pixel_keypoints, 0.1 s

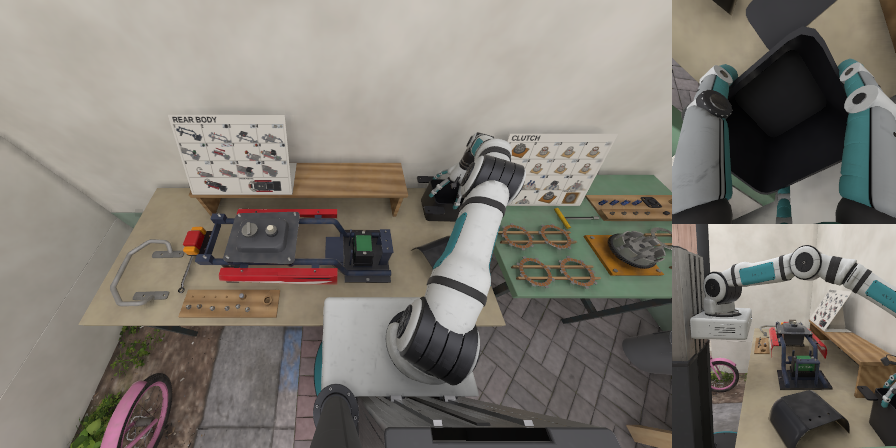R 521 -152 1022, 0 54 84, 3 -84 54, 158, tips 0 -89 146, 91 -29 143, 53 73 145, -53 73 145, -93 -30 142. Base. Head 0 57. Camera 906, 0 -54 -84

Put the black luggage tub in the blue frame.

R625420500616470504608430497t500502501i492502504m498497502r502497502l511503505 B500500500
